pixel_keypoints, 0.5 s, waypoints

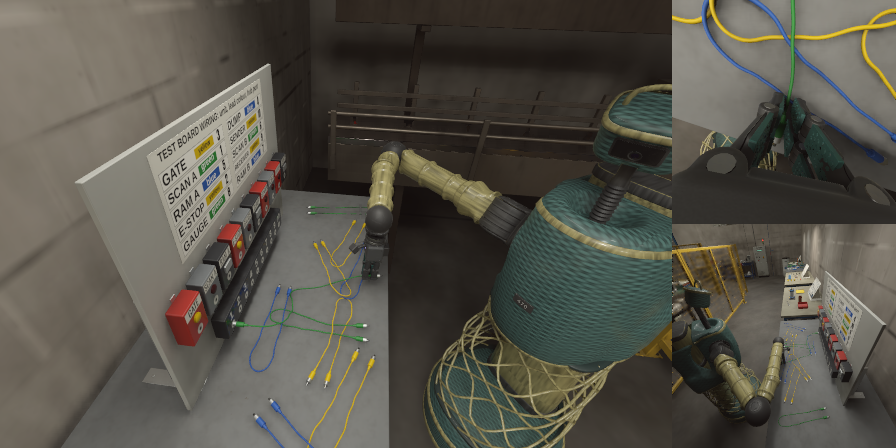R 117 172 1147, -7 81 58, 0 -58 81, 12. Base. Camera 831, 2 -81 -58

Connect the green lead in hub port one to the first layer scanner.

R517526385511572399515567390 B500500500
